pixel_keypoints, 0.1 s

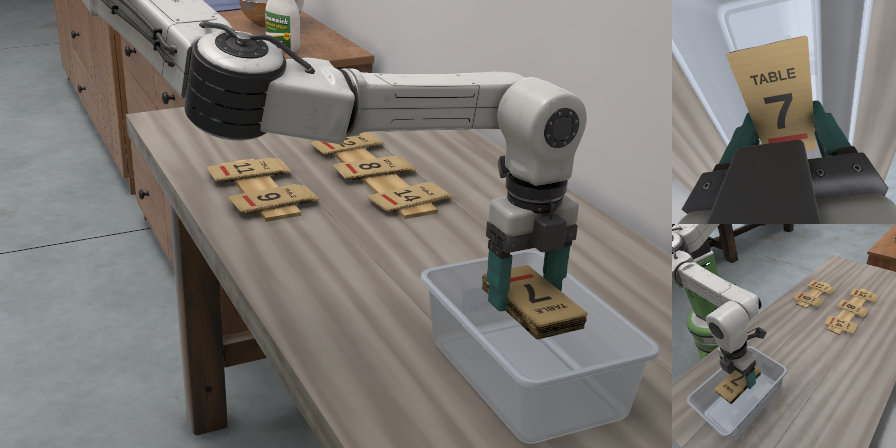R 231 83 1161, 0 90 44, -93 16 -33, 66. Base. Camera 1498, 0 -90 -44

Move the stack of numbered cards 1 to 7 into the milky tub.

R693520519708641515659657520 B500500500
